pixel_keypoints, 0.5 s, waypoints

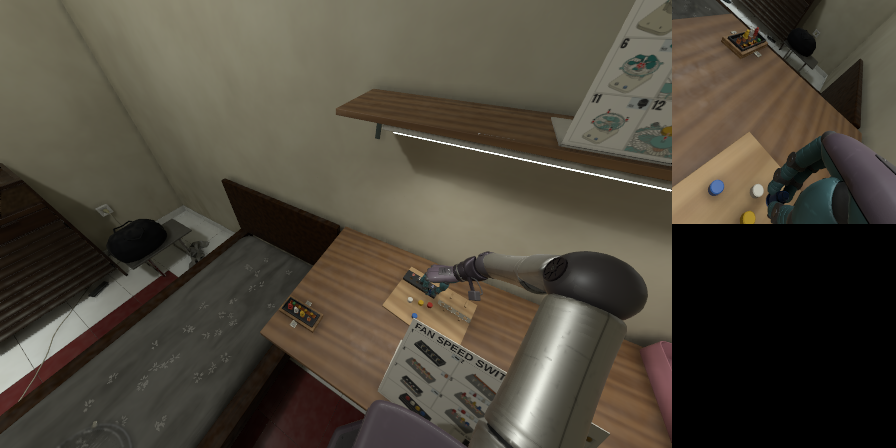R 350 250 831, 0 73 68, -91 -29 31, 4, tips 15 37 125, 24 55 126, 7 56 125, -10 42 58, -22 42 52. Base. Camera 896, 0 -73 -69

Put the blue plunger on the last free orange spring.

R540559571537588565535585565t501507498i499495498m500496498r500500500l501500500 B500500500
